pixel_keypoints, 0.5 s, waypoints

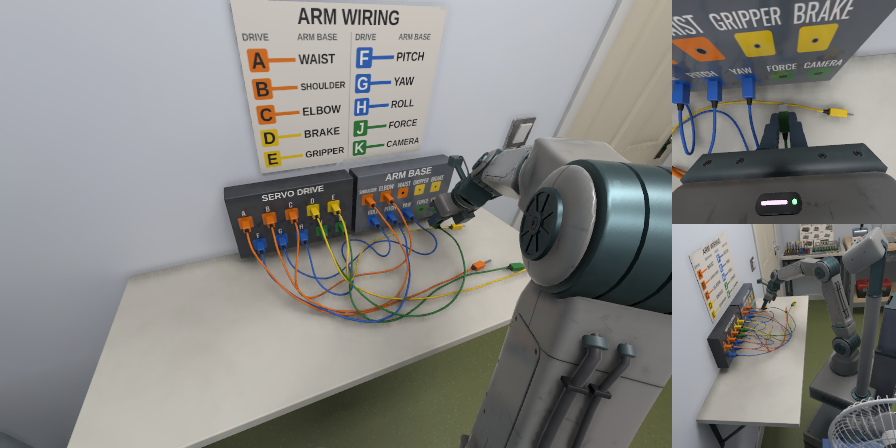R 266 -9 704, -18 40 90, 94 -20 28, 13. Base. Head 6 36. Camera 464, 0 -81 -58

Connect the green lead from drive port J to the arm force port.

R622455519591486520598484517 B500500500
